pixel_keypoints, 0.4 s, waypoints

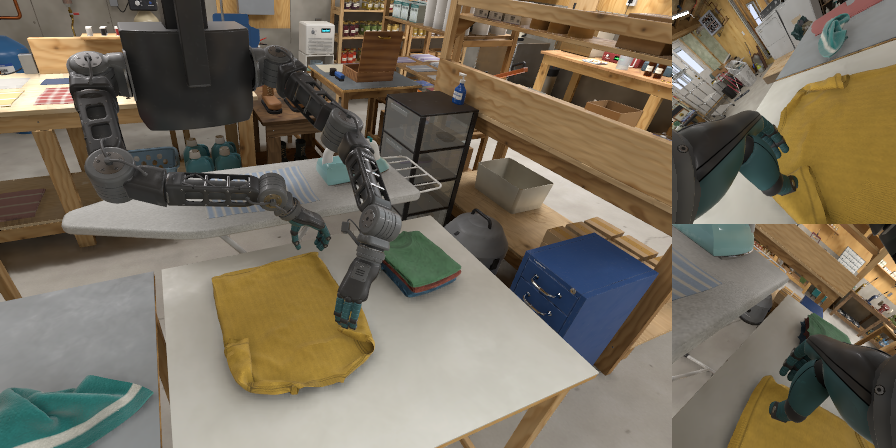R -80 57 1092, -7 82 56, 92 -16 35, 42, tips 15 19 124, 21 75 125, 4 76 125, -13 76 122. L 27 207 882, -7 84 54, 43 -47 77, 37, tips 15 -21 124, 21 -73 125, 4 -73 126, -13 -74 122. Base. Camera 740, 5 -82 -57

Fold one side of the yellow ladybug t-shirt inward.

R480481518469535516482532511t501512499i500492499m500495500r500496500 L515580512516628509507648516t500500500i500502500m500502500r500502500 B500500500
